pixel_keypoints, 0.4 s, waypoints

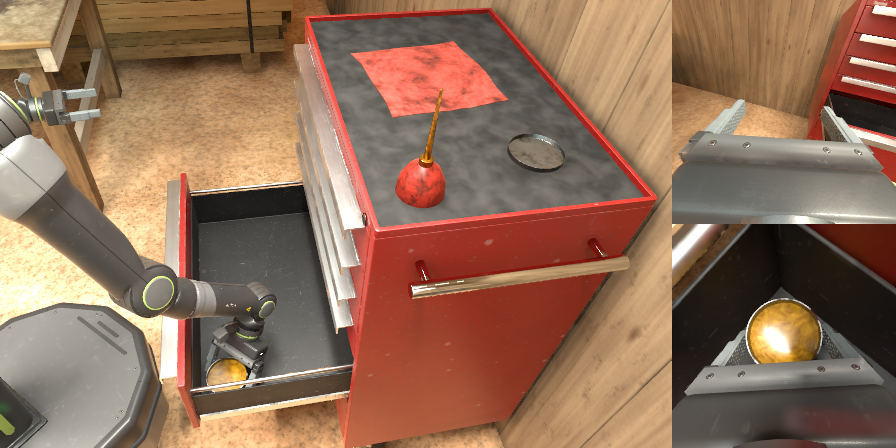R -246 355 1186, -36 90 26, -83 -43 36, 102. L -662 -331 1418, 91 -22 35, 41 62 -67, 110. Camera 1150, 4 -68 -73

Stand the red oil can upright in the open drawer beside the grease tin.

R417626482421716482381673483 L209325498260333498255300498
